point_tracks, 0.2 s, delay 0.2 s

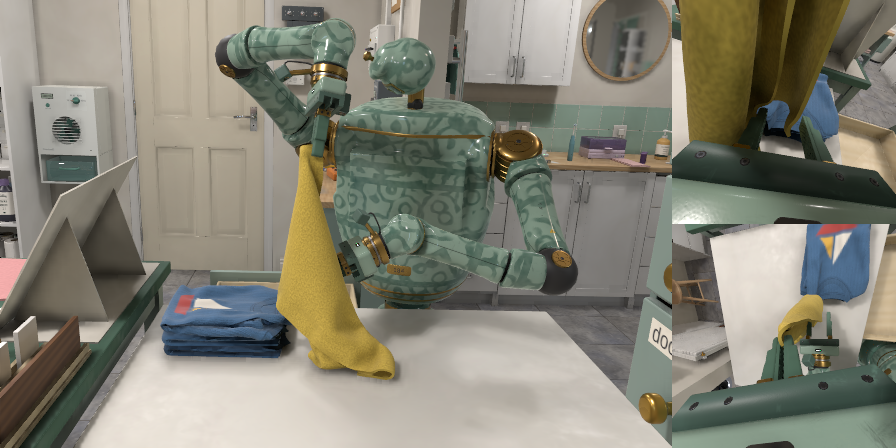R -34 -133 1055, -15 99 -9, -27 4 96, 3. L -46 105 1148, -92 40 -3, -15 -27 95, 45. Base. Camera 1346, 3 -96 -26
0: (326.0, 86.0, 1.065)
1: (317.6, 148.7, 1.044)
2: (314.6, 150.8, 1.066)
10: (367.2, 251.8, 1.152)
11: (310.0, 270.5, 1.179)
12: (313.8, 282.4, 1.117)
base: (0.000, 0.000, 0.000)

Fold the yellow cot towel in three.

0: (326.0, 86.0, 1.065)
1: (317.4, 148.7, 1.045)
2: (314.8, 150.5, 1.064)
10: (366.5, 250.1, 1.150)
11: (309.2, 268.9, 1.177)
12: (313.0, 280.7, 1.115)
